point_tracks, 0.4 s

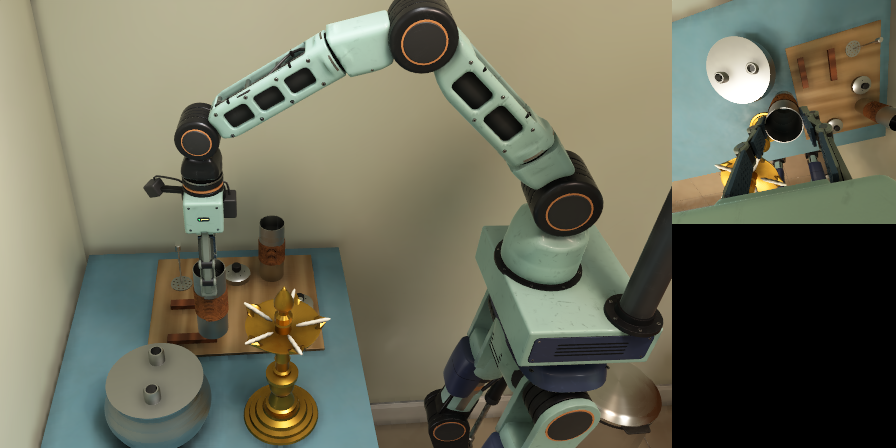R -221 84 1158, -6 79 61, -13 -61 78, 56. Base. Camera 1053, 6 -79 -61
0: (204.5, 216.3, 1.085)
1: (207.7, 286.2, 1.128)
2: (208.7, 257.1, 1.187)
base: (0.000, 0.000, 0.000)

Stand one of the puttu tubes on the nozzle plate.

0: (163.6, 230.4, 0.993)
1: (168.7, 303.2, 1.041)
2: (171.4, 276.1, 1.090)
